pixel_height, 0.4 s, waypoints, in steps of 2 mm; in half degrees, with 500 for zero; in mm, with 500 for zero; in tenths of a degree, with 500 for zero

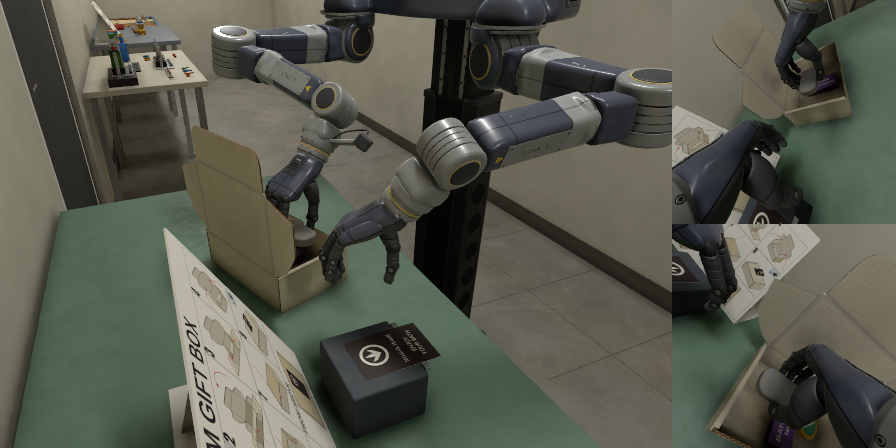R -79 433 778, 0 100 0, -74 0 -67, 39, tips 15 19 124, 22 73 126, 4 73 125, -12 72 122, -28 69 109. L 34 417 617, 0 100 0, 95 0 -30, 62, tips 15 -8 124, 21 -85 125, 4 -85 125, -12 -86 122, -28 -88 109. Base. Camera 1328, -1 48 88, 100 2 0

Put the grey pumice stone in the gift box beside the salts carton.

R299265409500500500485t500513498i500492499m500497500r500497499l500500500 L362270456500500500501t500500500i500500500m500500500r500500500l500500500 B500500500
